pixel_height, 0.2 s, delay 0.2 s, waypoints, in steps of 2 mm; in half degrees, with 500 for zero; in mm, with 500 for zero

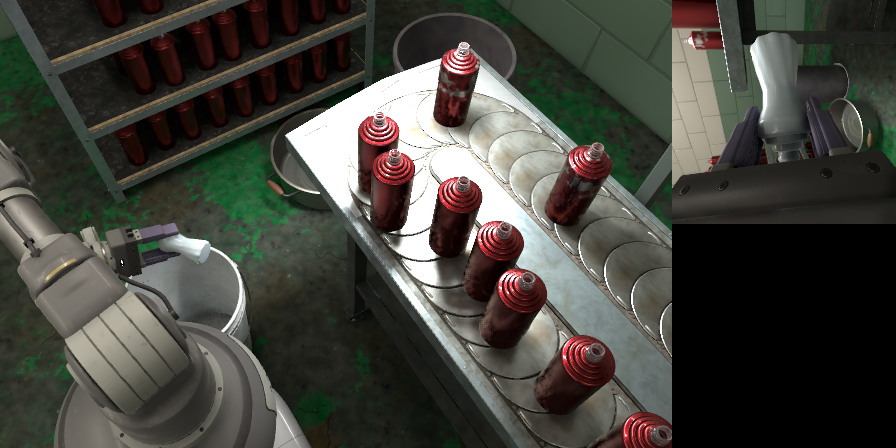R -358 1039 630, 87 23 43, -12 95 -28, 48. Camera 1717, -2 84 54, 100 2 0

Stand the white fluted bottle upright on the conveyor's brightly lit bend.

R177219370531518525490
